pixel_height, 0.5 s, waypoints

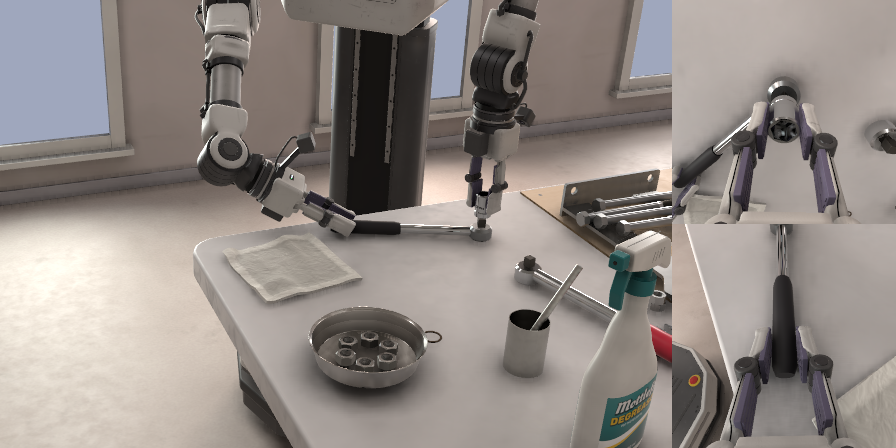R 38 685 1394, 89 46 -1, -1 1 -100, 22. L 260 638 1391, 1 100 1, 70 0 -72, 26. Camera 706, 2 44 90, 100 -4 0

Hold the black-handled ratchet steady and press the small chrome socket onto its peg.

R343221020500500500478 L481204061504500495490
